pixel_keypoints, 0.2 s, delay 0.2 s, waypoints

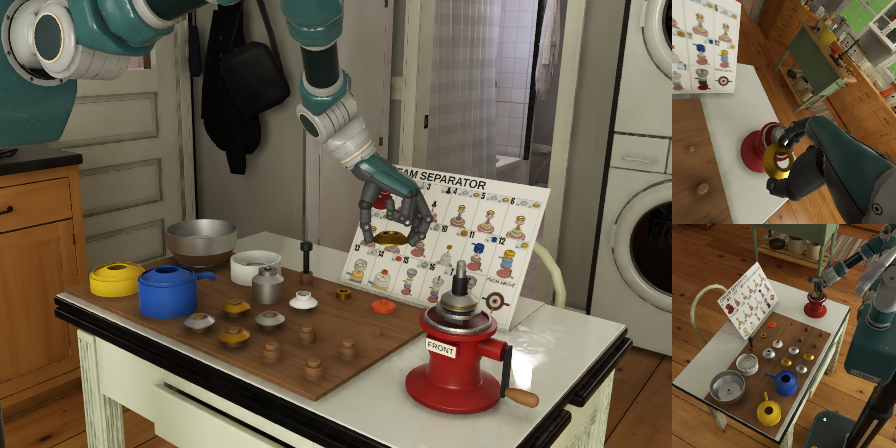R 88 19 1063, -2 96 27, 100 2 1, 53, tips 15 12 125, 24 80 126, 6 80 125, -10 41 61, -21 40 55. Camera 1329, 2 -96 -27

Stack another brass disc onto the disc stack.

R615400476591513477629515477t500504500i500498500m500498501r500499500l500500500
